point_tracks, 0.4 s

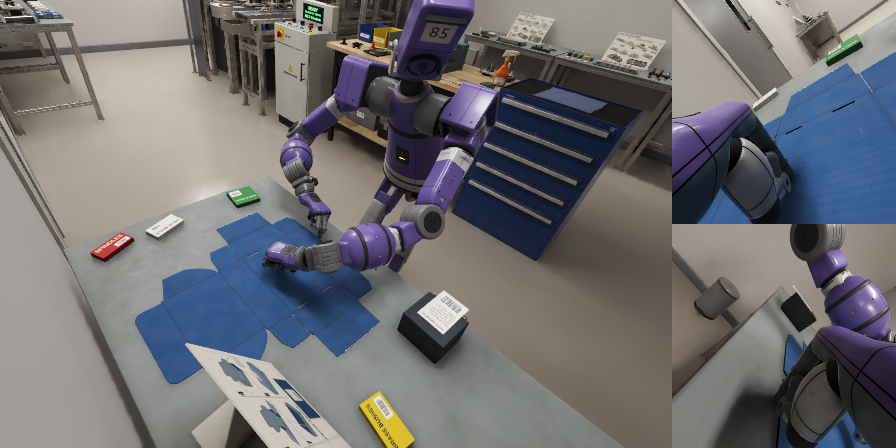R -55 35 1096, -5 97 23, 72 20 -67, 0, tips 21 44 81, 18 47 124, 6 43 75, -10 40 66. L -172 127 964, -39 61 69, 79 60 -9, 0, tips 21 -44 80, 17 -51 125, 6 -44 74, -10 -40 67. Base. Camera 739, 10 -77 -63
0: (319.7, 197.2, 1.069)
1: (316.0, 233.1, 1.103)
2: (320.2, 234.4, 1.089)
3: (0.021, 0.044, 0.081)
4: (0.018, 0.047, 0.124)
5: (0.006, 0.043, 0.075)
6: (-0.010, 0.040, 0.066)
10: (287.0, 243.6, 0.881)
11: (277.7, 269.6, 0.963)
12: (272.2, 265.3, 0.964)
13: (0.021, -0.044, 0.080)
14: (0.017, -0.051, 0.125)
15: (0.006, -0.044, 0.074)
16: (-0.010, -0.040, 0.067)
base: (0.000, 0.000, 0.000)

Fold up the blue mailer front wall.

0: (324.8, 200.0, 1.097)
1: (313.7, 235.1, 1.103)
2: (318.3, 236.4, 1.091)
4: (0.016, 0.052, 0.126)
10: (286.5, 246.0, 0.892)
11: (278.3, 271.5, 0.975)
12: (272.9, 267.3, 0.977)
16: (-0.010, -0.040, 0.066)
